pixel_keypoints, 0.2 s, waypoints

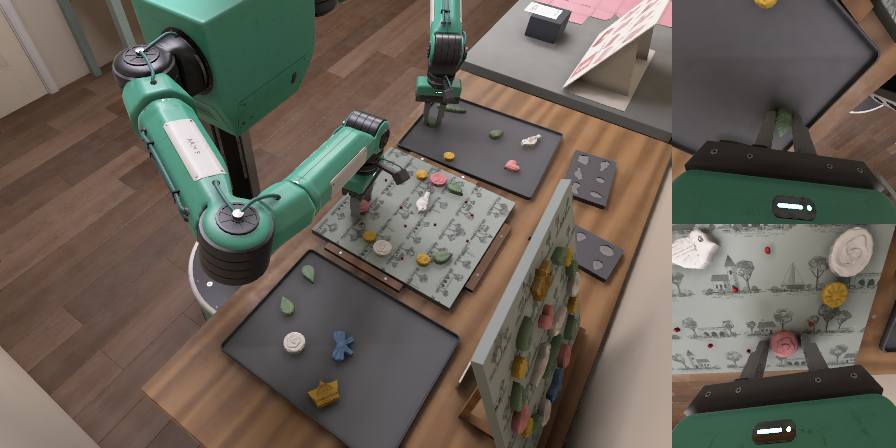R 58 -45 1045, 0 64 77, -47 68 -56, 49. L 264 -285 1254, 0 63 77, -99 -9 8, 25. Base. Camera 810, 0 -63 -77

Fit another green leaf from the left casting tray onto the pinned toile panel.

R525407484528451486515480486 L604280481592338482600339483 B500500500
